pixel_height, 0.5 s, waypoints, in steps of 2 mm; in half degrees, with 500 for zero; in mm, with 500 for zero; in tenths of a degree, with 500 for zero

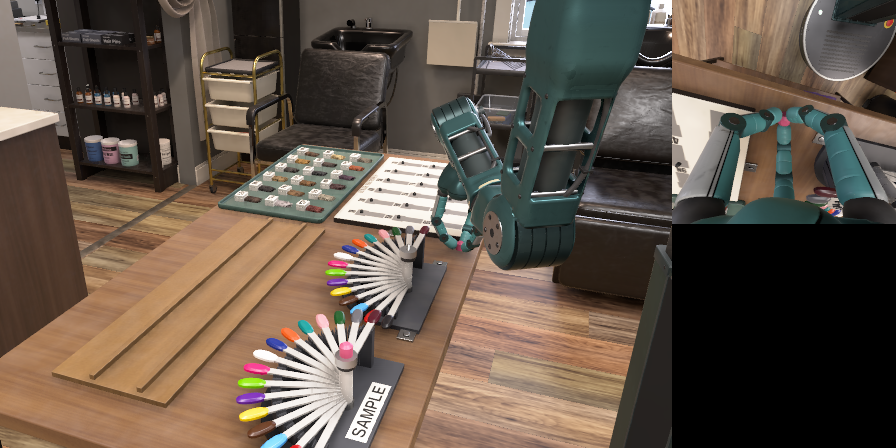R 223 481 979, 0 100 0, -56 0 -83, 10, tips 0 -12 152, 11 6 152, -13 8 151. Base. Camera 1401, 0 42 91, 100 0 0

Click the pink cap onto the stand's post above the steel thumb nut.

R453210496501486500490t500509495i488493493m512492493 B500500500
